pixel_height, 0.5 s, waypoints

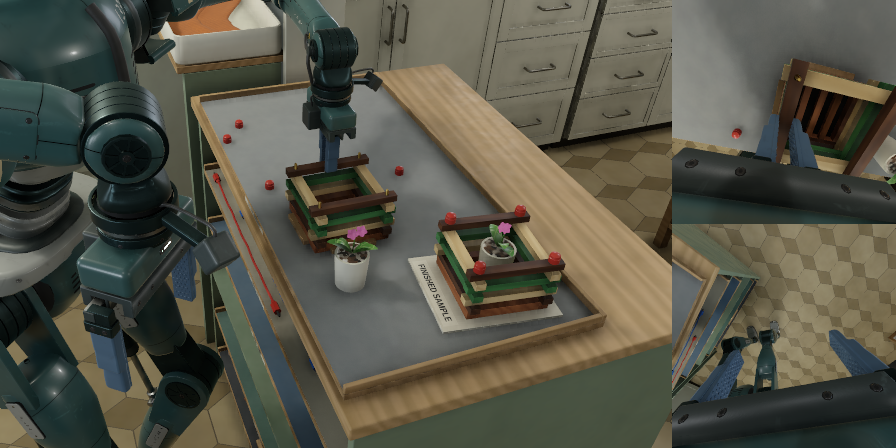R -145 490 467, 0 100 0, -32 0 -95, 110. L 20 678 1059, 0 100 0, 37 0 -93, 15. Base. Camera 781, 3 61 79, 100 -5 0

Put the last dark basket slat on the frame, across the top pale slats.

R153329290 L327161102500500500511 B500500500
